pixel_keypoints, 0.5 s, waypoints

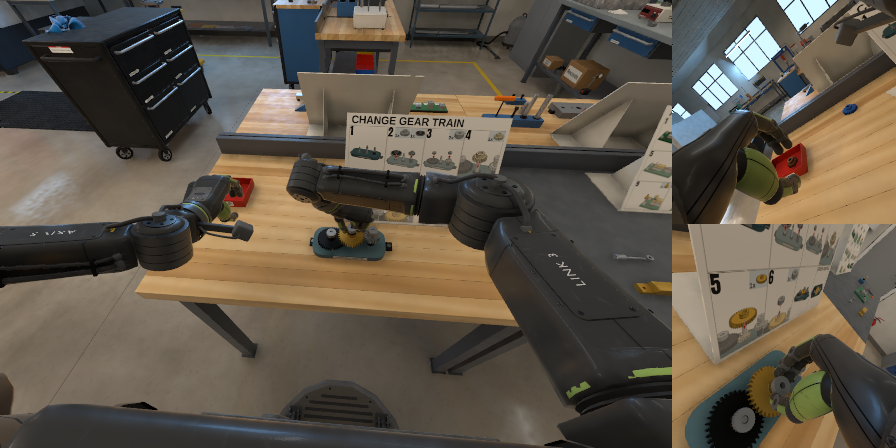R 40 8 637, -1 63 78, 95 -24 20, 18, tips 15 30 124, 24 63 125, 6 64 125, -10 43 56, -22 42 50. L -230 -45 559, -1 17 99, 1 99 -17, 34, tips 15 -22 124, 23 -72 126, 6 -72 126, -10 -41 66, -21 -39 59. Base. Head 4 50. Camera 573, 0 -64 -77

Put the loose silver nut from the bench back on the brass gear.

R518453503506505504523503499t500495500i500504500m500505500r500500501l500500500 L372444501398485502399454500t500501500m500499500r500500500l501500499 B500500500
